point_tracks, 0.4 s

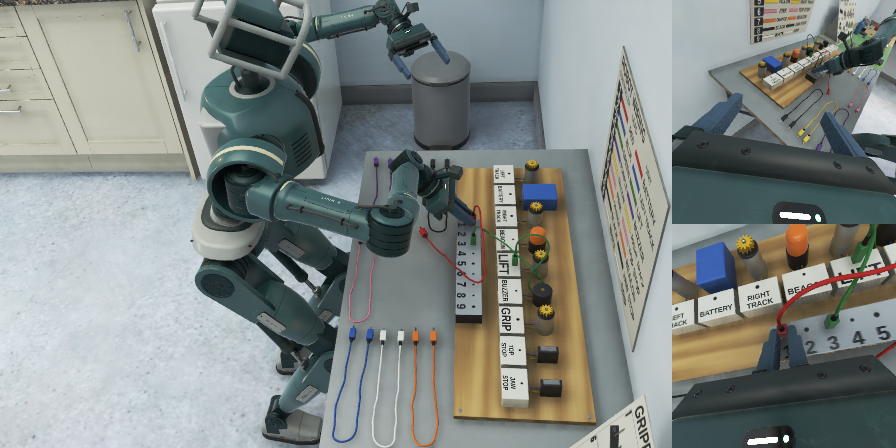R 314 -15 1787, 74 55 38, -14 68 -72, 12. L 240 -416 1999, 47 80 -37, -88 39 -28, 110. Base. Camera 1293, -11 -73 -67
0: (432.7, 187.7, 1.741)
1: (468.0, 211.9, 1.799)
2: (467.9, 221.1, 1.776)
10: (402.8, 33.2, 2.043)
11: (404.9, 73.5, 1.981)
12: (446.3, 57.4, 2.018)
base: (0.000, 0.000, 0.000)

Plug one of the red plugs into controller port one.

0: (433.1, 192.6, 1.751)
1: (467.9, 218.3, 1.805)
2: (467.9, 224.1, 1.790)
10: (402.9, 33.2, 2.044)
11: (405.0, 73.6, 1.981)
12: (446.5, 57.4, 2.018)
